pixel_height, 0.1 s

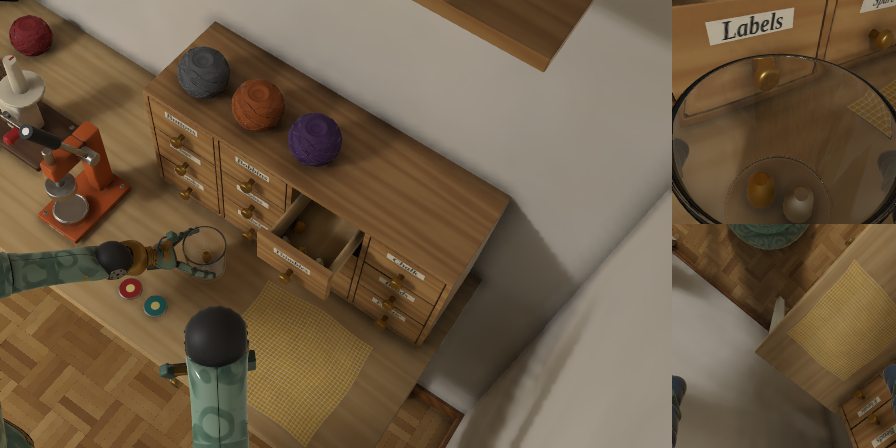R -56 940 279, 0 100 0, -19 0 98, 83, tips 0 -50 96, 0 49 97. L -132 1295 638, 84 43 34, 38 0 -93, 83, tips 0 50 96, 0 -49 97. Camera 1361, 8 87 48, 100 -9 0

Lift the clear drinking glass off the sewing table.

R222386421500500500500 L204252062500500500500
